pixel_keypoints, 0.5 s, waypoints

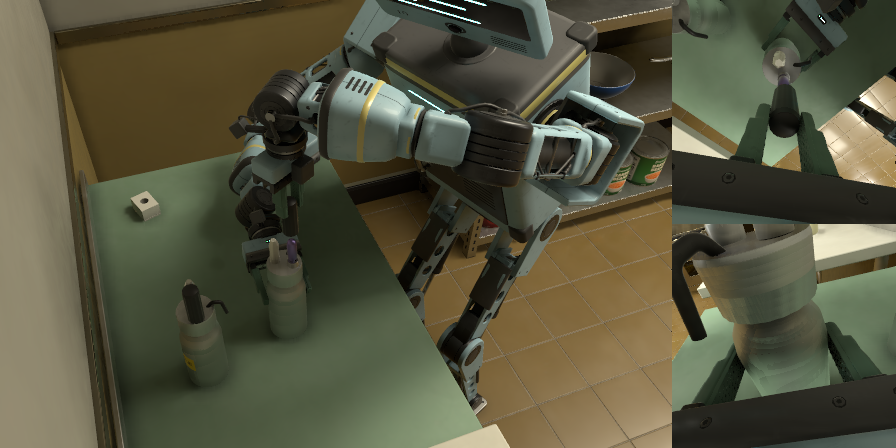R -97 132 1282, 34 80 -50, -94 24 -26, 75. L -79 -33 1112, 0 71 70, 63 -54 55, 28. Base. Camera 1096, 0 -72 -70

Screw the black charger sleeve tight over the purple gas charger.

R432526501469592500429609502 L450402513461474510446492515 B500500500
